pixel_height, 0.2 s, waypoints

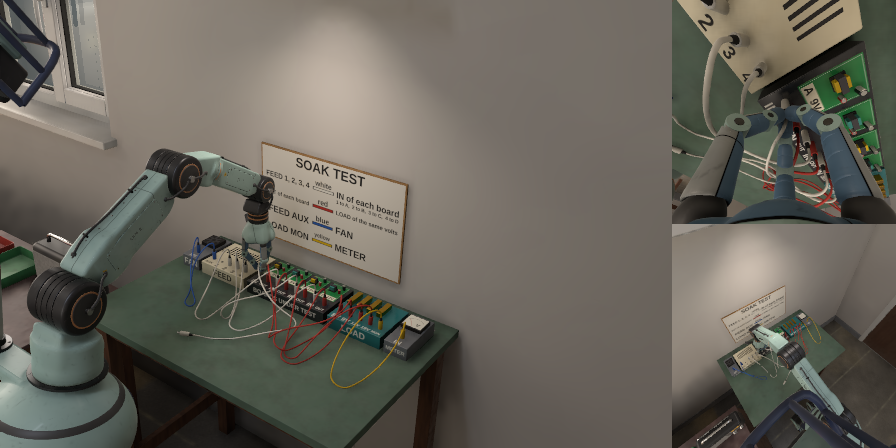R -192 1048 1802, 0 100 1, 100 0 -10, 1, tips 0 -7 146, 8 5 147, -7 6 147. Base. Camera 1131, 1 45 89, 100 -3 0

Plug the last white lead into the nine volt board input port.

R258267076499500500499t500501499i489502498m510496496 B500500500
